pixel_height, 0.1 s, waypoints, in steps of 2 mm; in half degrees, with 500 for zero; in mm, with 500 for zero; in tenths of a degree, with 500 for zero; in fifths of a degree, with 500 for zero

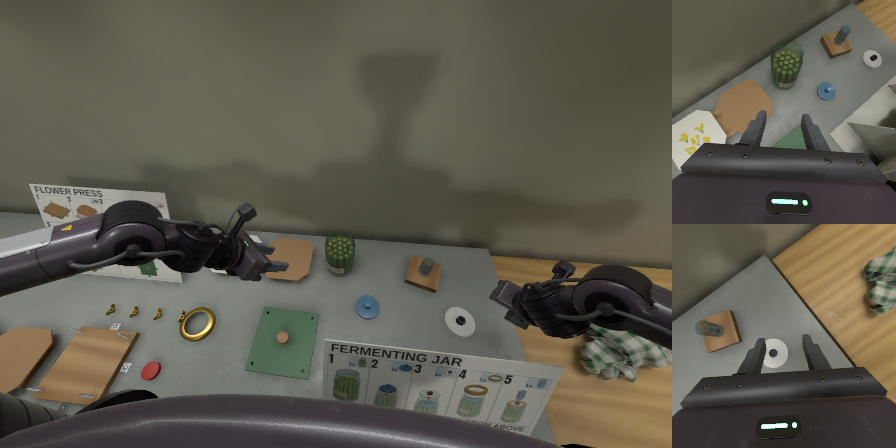R 410 573 231, 29 86 41, 79 2 -61, 52. L -141 499 307, 46 80 39, 66 -2 -75, 50. Base. Head 6 50. Camera 1594, 0 77 64, 100 0 0

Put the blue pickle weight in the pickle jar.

R469316461495528502500 L316276510496512507500 B501500500 E500499
